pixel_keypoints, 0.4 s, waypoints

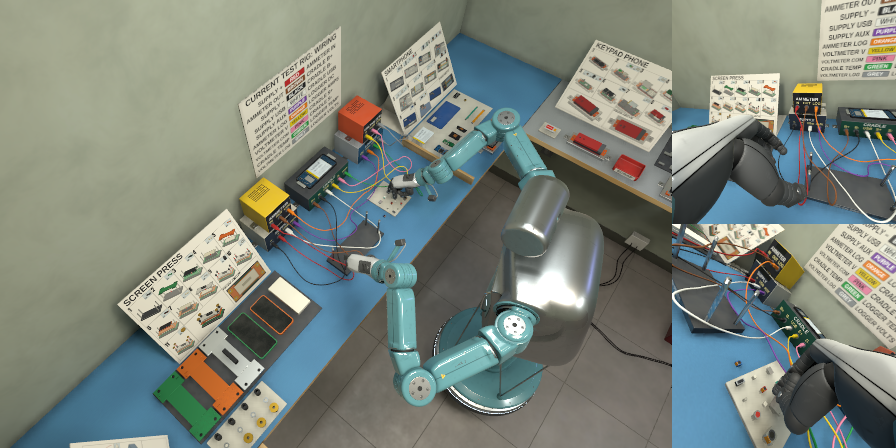R 227 -106 1748, -16 49 86, -96 -30 -1, 0, tips 21 44 80, 17 47 124, 6 43 75. L 74 105 1406, 4 -5 100, 100 6 -4, 32, tips 15 -14 125, 15 -79 125, 6 -43 74. Base. Camera 1474, -1 -53 -85

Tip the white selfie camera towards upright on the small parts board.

R568433504562460504557458504t500500500i500501501m500500500 L523558500530551500515549500t500500500i500500500m500500500 B500500500
